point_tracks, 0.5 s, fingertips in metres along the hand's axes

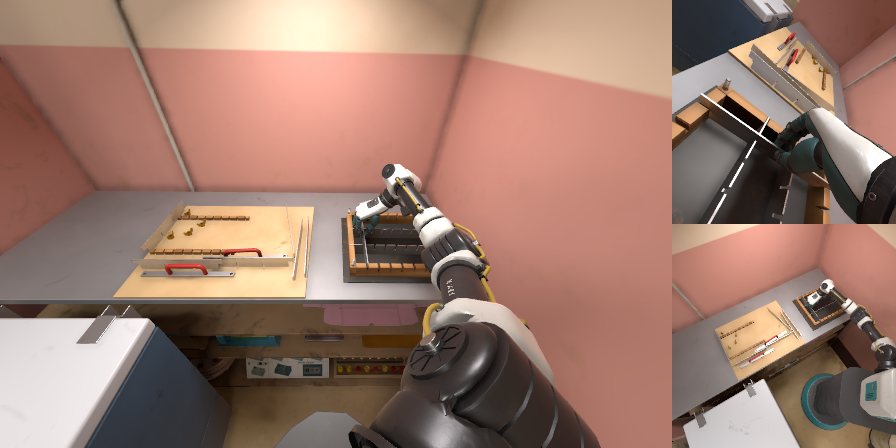R 98 31 844, -7 75 66, -100 -3 -7, 0, tips 15 40 125, 24 54 125, 6 53 126, -10 42 58, -22 41 52. Base. Head -45 38. Camera 630, 2 -77 -64
0: (368.4, 204.4, 0.764)
1: (365.7, 231.8, 0.844)
2: (360.0, 231.6, 0.843)
3 thumb: (0.015, 0.040, 0.125)
4 index: (0.024, 0.054, 0.125)
5 middle: (0.006, 0.053, 0.126)
6 ring: (-0.010, 0.042, 0.058)
7 little: (-0.022, 0.041, 0.052)
base: (0.000, 0.000, 0.000)
head: (-0.794, 0.665)

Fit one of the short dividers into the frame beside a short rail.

0: (367.6, 209.2, 0.776)
1: (365.0, 235.8, 0.856)
2: (359.4, 235.6, 0.855)
3 thumb: (0.017, 0.049, 0.122)
4 index: (0.023, 0.050, 0.123)
5 middle: (0.006, 0.049, 0.124)
6 ring: (-0.011, 0.043, 0.057)
7 little: (-0.021, 0.041, 0.053)
